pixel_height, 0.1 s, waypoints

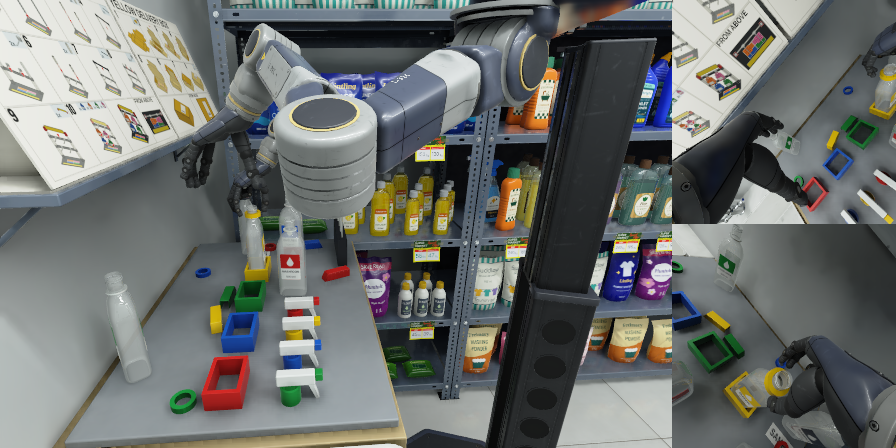R -244 329 978, 0 100 0, -91 1 -41, 54, tips 15 12 125, 24 81 126, 6 81 125, -10 41 63, -22 40 57. L -202 164 653, 0 100 0, 96 0 -26, 96, tips 15 12 123, 21 -106 124, 4 -106 125, -13 -107 122, -28 -104 102. Base. Camera 563, 0 36 93, 100 1 0

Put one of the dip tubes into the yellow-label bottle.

R253202254500500500477t500511500i500488500m500488500r500500503l500499502 L227180399500500500500 B500500500
